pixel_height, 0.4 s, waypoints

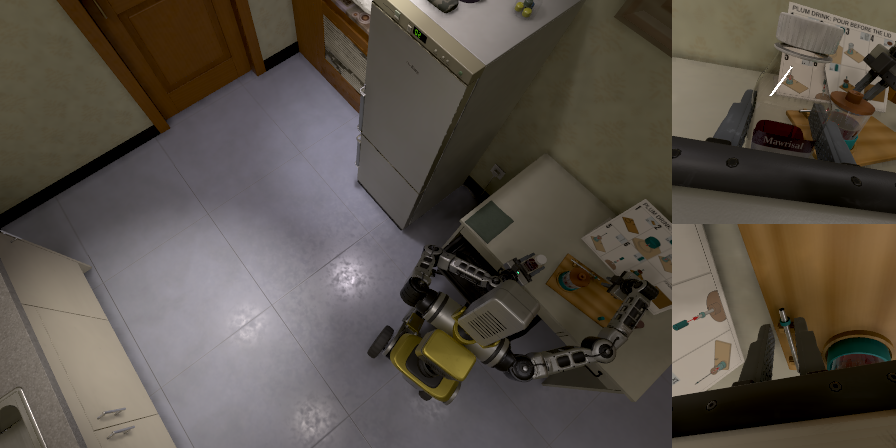R 1132 1599 331, 4 94 35, -65 29 -71, 22. L 821 1547 406, 89 -3 46, 46 0 -89, 55. Base. Camera 1679, -1 94 35, 100 1 0

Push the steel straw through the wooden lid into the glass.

R604280062500499499495 L535261133500500500490
